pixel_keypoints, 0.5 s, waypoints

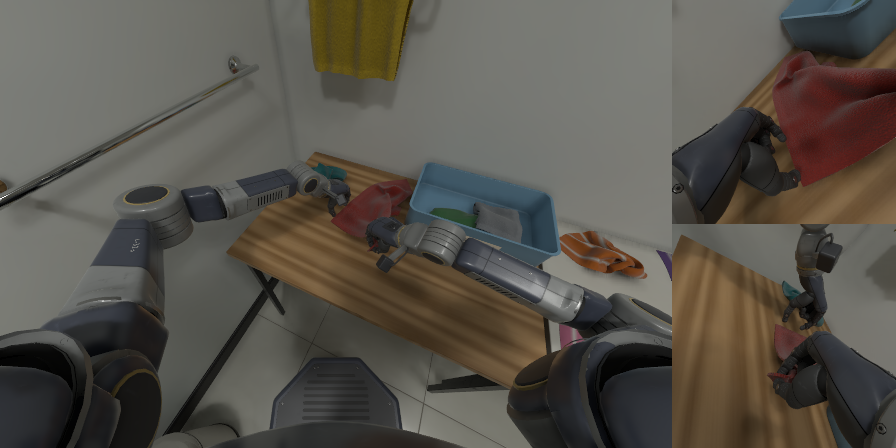R 107 64 636, -8 52 85, -53 -75 41, 0, tips 16 39 123, 17 56 124, 7 45 63, -10 43 56, -22 42 51. L 13 -54 766, 5 60 80, -65 63 -43, 29, tips 15 -16 124, 15 -77 125, 6 -43 74, -10 -40 66, -22 -39 60. Base. Head 0 52. Camera 618, 0 -61 -79

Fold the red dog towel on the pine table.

R548500500540538497534526503t500506498i501495498m500500500r500500500l500500500 L504446526499490520509476527t500500500i500500500m500500500r500500500l500500499 B500500500
